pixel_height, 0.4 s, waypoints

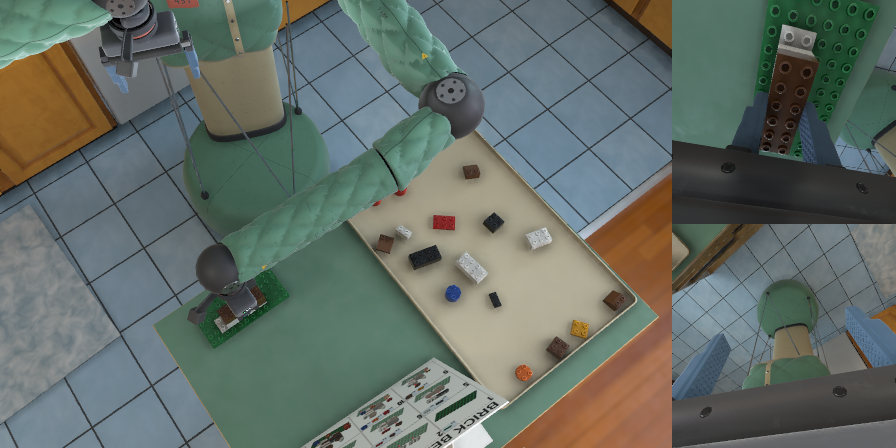R -318 886 660, 0 100 0, -97 0 -22, 110. L -231 1281 389, 0 100 0, -59 0 81, 31. Camera 1335, -3 91 40, 100 3 0

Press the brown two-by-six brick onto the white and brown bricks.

R158076450500500500500 L240304041500500500469
